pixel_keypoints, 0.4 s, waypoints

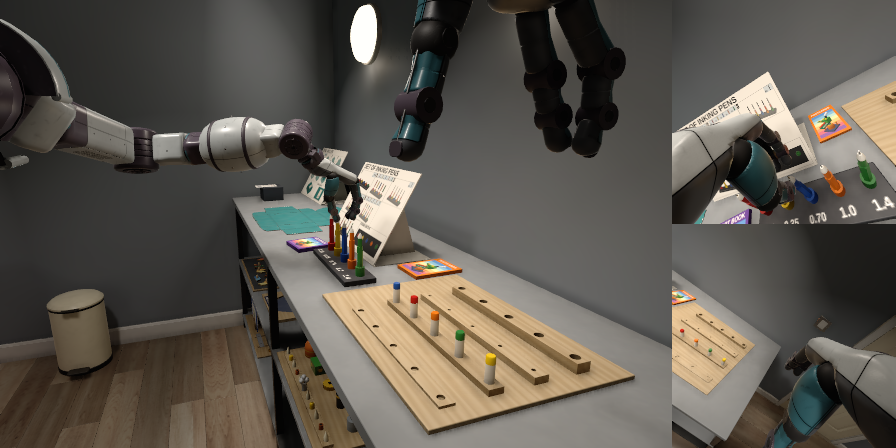R 115 -66 307, 2 97 23, 93 -10 35, 119, tips 21 -14 152, 30 130 154, 6 130 155. L 22 -27 1212, 7 96 26, -86 19 -47, 25, tips 21 -35 153, 33 -80 154, 9 -81 154. Base. Camera 415, -2 -97 -23

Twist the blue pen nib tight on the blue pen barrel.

R670111500 L505441505500505502514499510t500501500i500500500m500499500 B500500500
